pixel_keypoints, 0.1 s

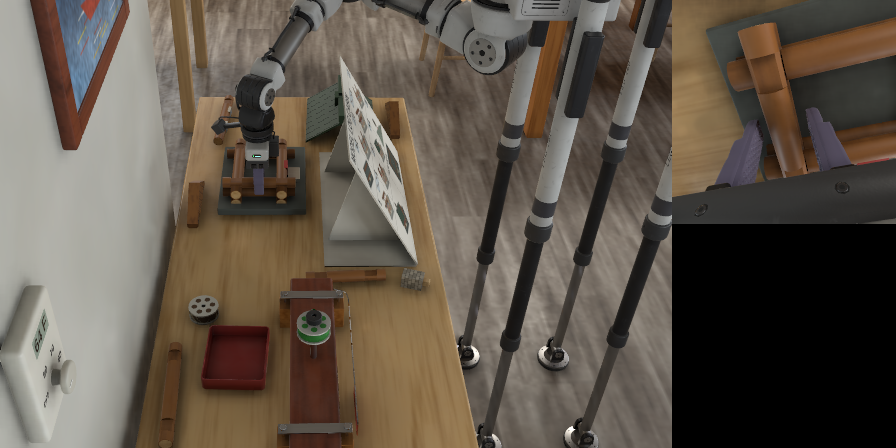R -170 -93 1766, -3 78 62, -4 -62 78, 42. Base. Camera 1094, 3 -78 -63

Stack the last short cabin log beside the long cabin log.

R421365498423446498424421498 B500500500
